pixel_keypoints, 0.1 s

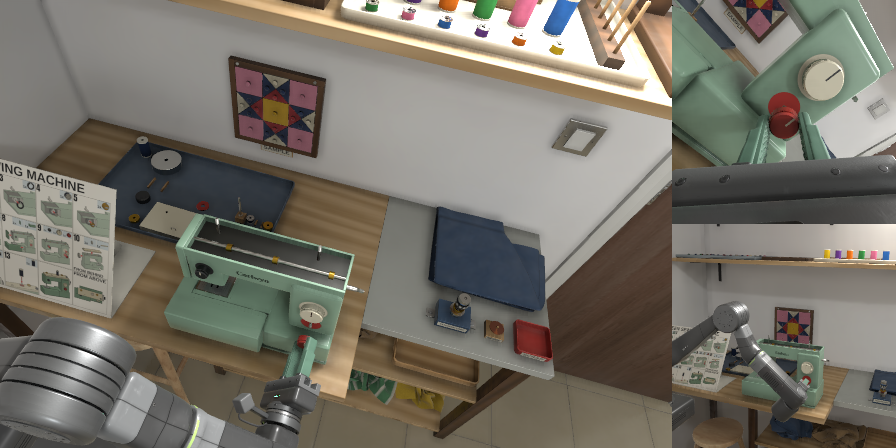R -61 238 802, 23 -73 64, 65 -37 -66, 30. Base. Camera 892, 12 -63 -77

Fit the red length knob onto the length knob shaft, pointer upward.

R449773502465680489472677514
